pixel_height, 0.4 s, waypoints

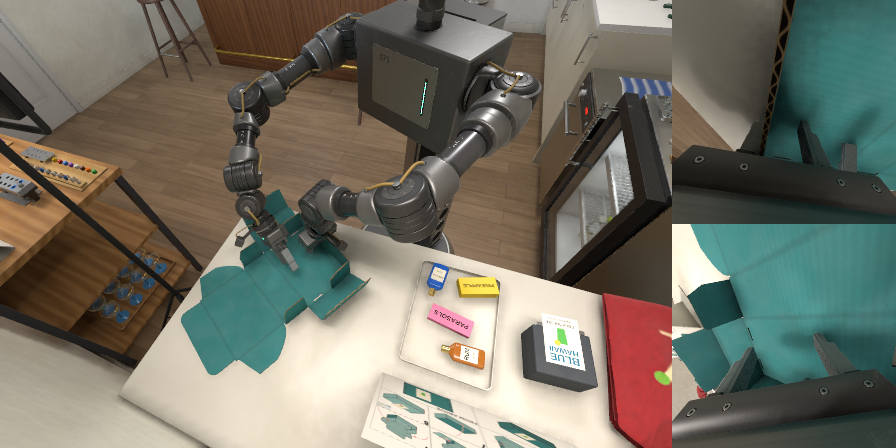R -209 810 463, 39 79 -47, -51 61 60, 79. L -132 835 538, -17 97 19, -77 -1 -64, 41. Base. Camera 852, -7 80 59, 100 8 0

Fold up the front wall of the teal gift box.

R276250091507502509501 L315246008501500499499 B500500500
